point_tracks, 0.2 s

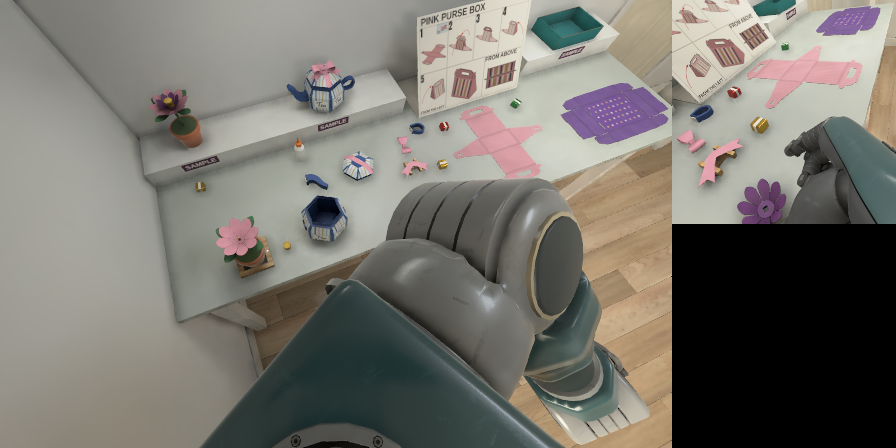R 282 -73 838, -38 -28 88, 86 -47 22, 59, tips 15 -5 125, 15 95 127, 6 44 74, -10 40 66, -21 39 59. Base. Head -50 65. Camera 804, 0 -42 -91
0: (466.8, 207.0, 0.733)
1: (423.1, 203.6, 0.830)
2: (444.9, 191.1, 0.847)
3: (0.015, -0.005, 0.125)
4: (0.015, 0.095, 0.127)
5: (0.006, 0.044, 0.074)
6: (-0.010, 0.040, 0.066)
7: (-0.021, 0.039, 0.059)
base: (0.000, 0.000, 0.000)
head: (-0.870, 1.134)

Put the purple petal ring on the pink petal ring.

0: (459.3, 201.4, 0.748)
1: (420.1, 200.7, 0.850)
2: (438.1, 190.4, 0.865)
3: (0.015, 0.006, 0.124)
4: (0.015, 0.090, 0.126)
